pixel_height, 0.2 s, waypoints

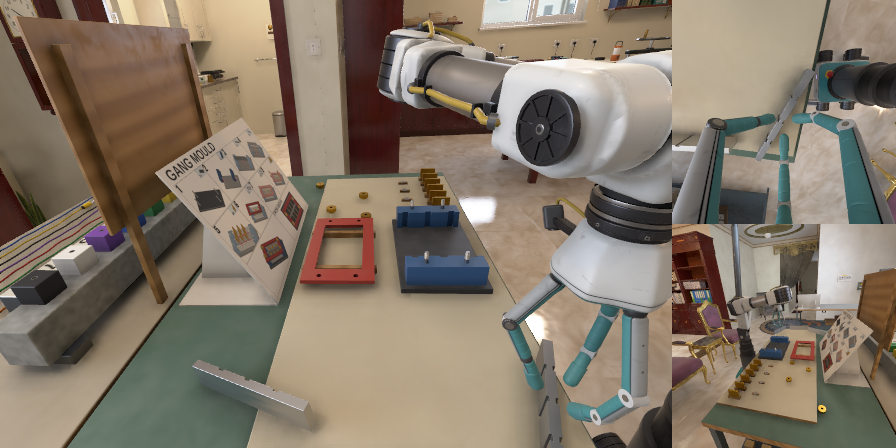R 226 345 235, 0 100 0, 90 0 -44, 30, tips 0 -22 199, 18 10 199, -18 11 199. Base. Camera 417, -3 47 88, 100 6 0

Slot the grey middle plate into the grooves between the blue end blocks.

R561388071500499501501t500499500i500500500m500500500 B500500500
